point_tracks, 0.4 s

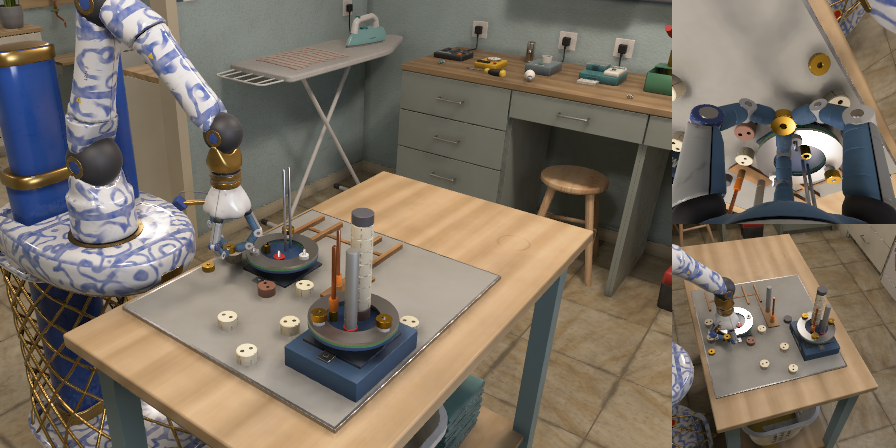R -215 57 1307, -3 90 44, 32 -41 85, 20, tips 0 -19 132, 15 9 132, -16 9 132. Base. Camera 1538, 1 -90 -45
0: (225.7, 197.0, 1.254)
1: (224.1, 255.7, 1.290)
2: (233.2, 246.7, 1.324)
3: (0.000, -0.019, 0.132)
4: (0.015, 0.009, 0.132)
5: (-0.016, 0.009, 0.132)
base: (0.000, 0.000, 0.000)

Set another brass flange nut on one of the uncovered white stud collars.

0: (249.7, 184.6, 1.269)
1: (248.5, 241.1, 1.312)
2: (254.8, 235.9, 1.333)
3: (0.000, -0.015, 0.129)
4: (0.009, 0.005, 0.128)
5: (-0.009, 0.006, 0.128)
